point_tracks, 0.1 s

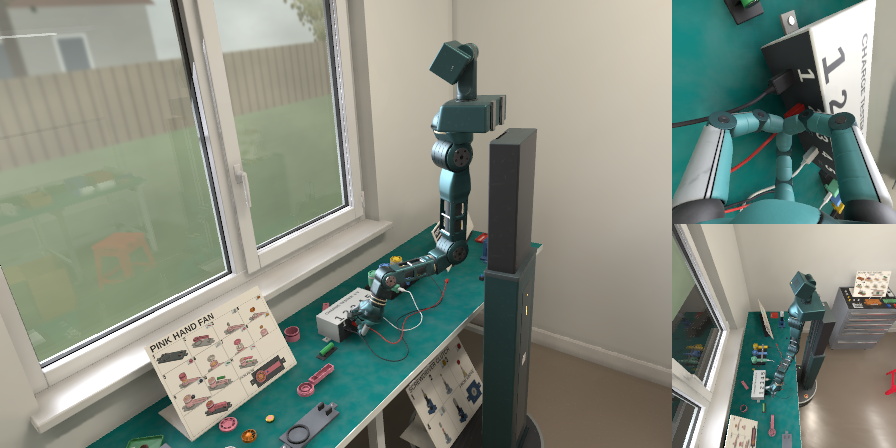R 87 372 1755, -33 59 73, 12 -75 66, 0, tips 0 -9 137, 6 3 136, -8 5 137. Base. Camera 1803, -10 -92 -37
0: (371.4, 309.5, 1.667)
1: (358.5, 327.1, 1.748)
2: (358.9, 322.2, 1.761)
3: (0.000, -0.009, 0.137)
4: (0.006, 0.003, 0.136)
5: (-0.008, 0.005, 0.137)
base: (0.000, 0.000, 0.000)

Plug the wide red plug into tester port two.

0: (372.1, 309.5, 1.666)
1: (359.2, 328.7, 1.743)
2: (360.0, 321.0, 1.764)
3: (0.000, 0.010, 0.121)
4: (-0.014, -0.009, 0.114)
5: (0.014, -0.008, 0.114)
